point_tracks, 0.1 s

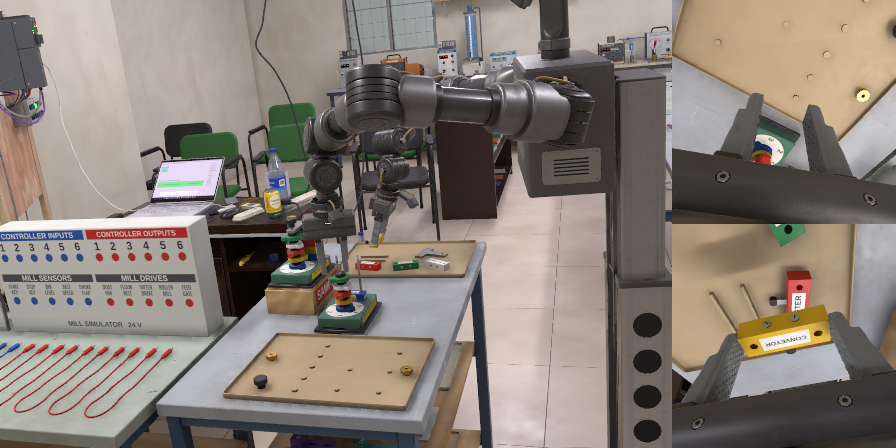R 127 33 2168, -18 92 36, -30 29 -91, 75. L -3 93 1570, 12 95 27, -99 11 4, 36. Base. Camera 746, -12 -95 -27
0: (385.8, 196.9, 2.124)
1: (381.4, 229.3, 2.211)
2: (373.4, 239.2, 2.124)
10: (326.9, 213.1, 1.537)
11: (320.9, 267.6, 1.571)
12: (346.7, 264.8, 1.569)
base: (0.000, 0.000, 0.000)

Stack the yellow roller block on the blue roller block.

0: (381.5, 193.8, 2.082)
1: (372.9, 229.1, 2.153)
2: (372.7, 236.9, 2.078)
10: (327.1, 212.9, 1.537)
11: (321.0, 267.4, 1.571)
12: (346.8, 264.6, 1.569)
